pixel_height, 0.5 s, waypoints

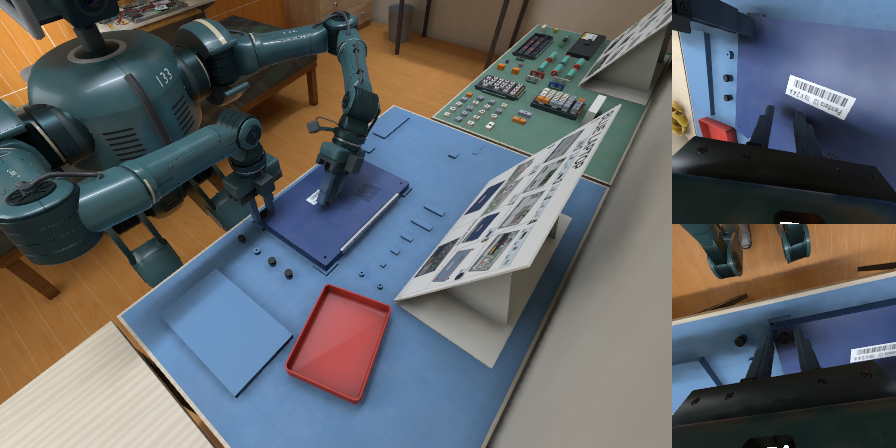R -180 553 518, 0 100 0, 63 0 78, 30. L -38 547 546, -36 82 -44, 53 57 63, 28. Base. Camera 594, -3 76 65, 100 3 0

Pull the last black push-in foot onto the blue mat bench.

R262211038500500500470 L326200038500500501501 B500500500
